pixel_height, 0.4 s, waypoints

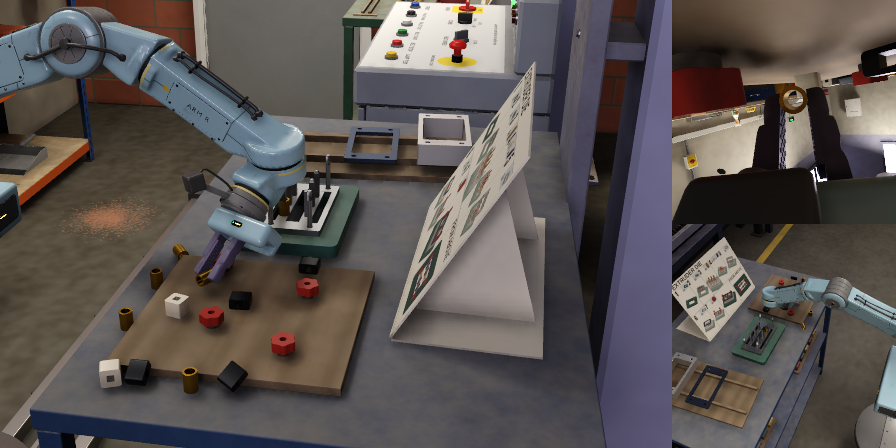R -178 573 1068, -48 65 -59, 77 0 -64, 16. Base. Camera 615, 0 43 90, 100 0 0

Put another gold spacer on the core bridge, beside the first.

R222221089492519456484 B500500500
